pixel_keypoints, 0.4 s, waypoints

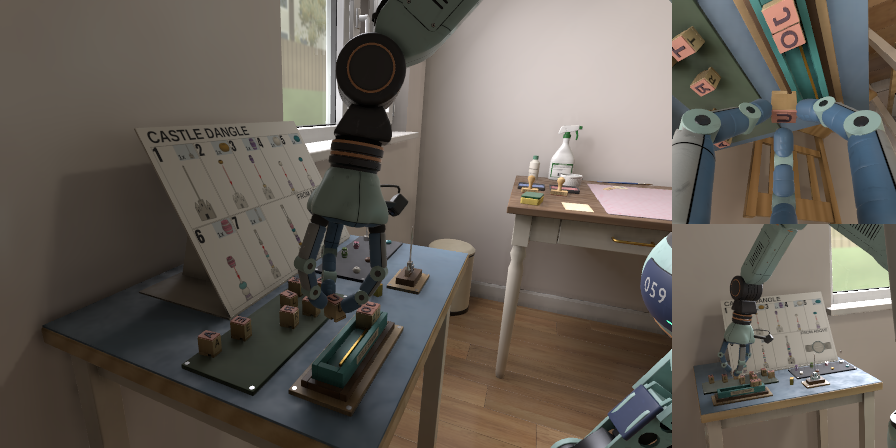R -4 84 463, -16 98 12, 22 16 -96, 22, tips 0 -20 146, 17 10 146, -15 8 145. Camera 296, 1 -96 -28

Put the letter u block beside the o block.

R534465545515609502529617542t500502499i497496499m500500500
